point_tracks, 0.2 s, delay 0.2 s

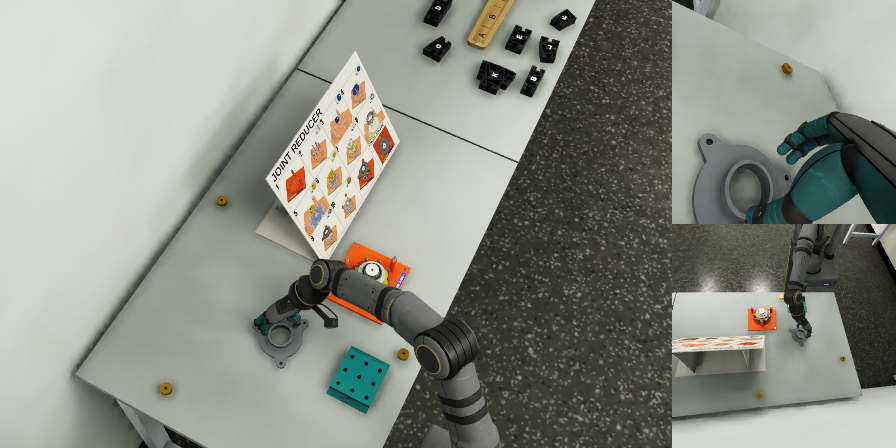R -122 226 1646, -4 50 86, -98 17 -14, 53, tips 13 6 105, 18 72 105, 4 72 105. Base. Camera 1598, 4 -50 -86
0: (277.9, 303.9, 1.542)
1: (295.7, 323.4, 1.651)
2: (262.7, 329.7, 1.641)
3: (0.013, 0.006, 0.105)
4: (0.018, 0.072, 0.105)
5: (0.004, 0.072, 0.105)
base: (0.000, 0.000, 0.000)

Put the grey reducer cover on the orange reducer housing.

0: (278.6, 309.3, 1.564)
1: (299.4, 327.5, 1.674)
2: (260.2, 335.0, 1.661)
3: (0.013, -0.001, 0.105)
4: (0.018, 0.080, 0.105)
5: (0.004, 0.080, 0.105)
